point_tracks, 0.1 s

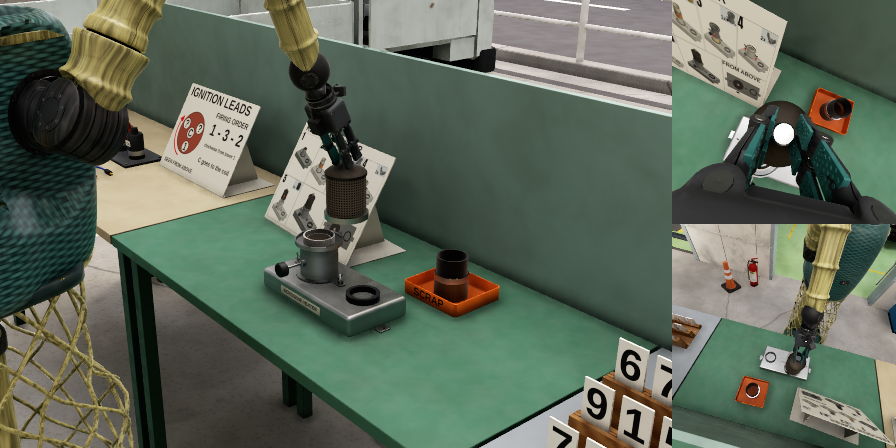R 21 -157 1936, 33 71 62, 69 26 -67, 27. Base. Camera 909, 0 -93 -37
0: (326.3, 111.6, 1.861)
1: (337.0, 151.4, 1.951)
2: (351.6, 155.8, 1.920)
base: (0.000, 0.000, 0.000)

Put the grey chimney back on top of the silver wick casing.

0: (308.4, 114.7, 1.841)
1: (323.7, 156.1, 1.922)
2: (330.0, 158.0, 1.909)
